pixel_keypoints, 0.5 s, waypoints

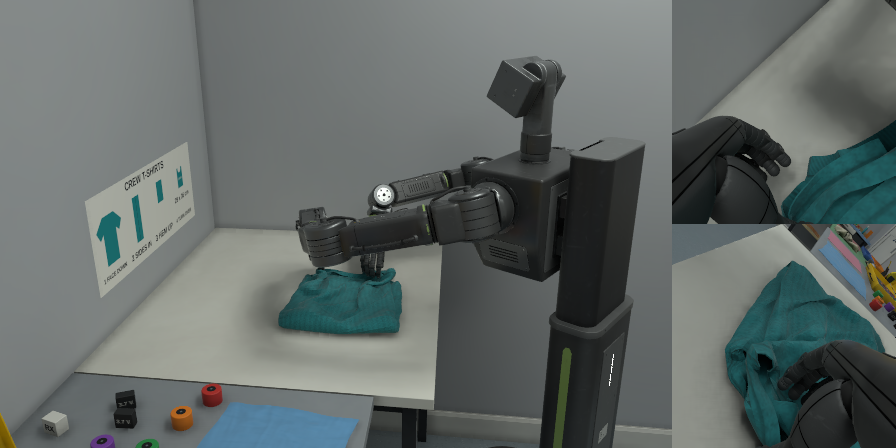R 120 126 1814, 3 93 37, -26 36 -90, 51, tips 12 8 104, 18 71 105, 3 71 105, -10 71 102, -23 73 92. L -37 120 1842, 3 93 37, -5 37 -93, 50, tips 12 -8 104, 17 -71 106, 3 -71 105, -10 -71 102, -23 -73 92. Base. Camera 775, -3 -94 -34

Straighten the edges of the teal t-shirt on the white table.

R542495505545546508540564504t500499500i500501500m500500500r500500500l500501500 L485493504486558508487544503t500500500i500500500m500500500r500500500l500500500 B500500500
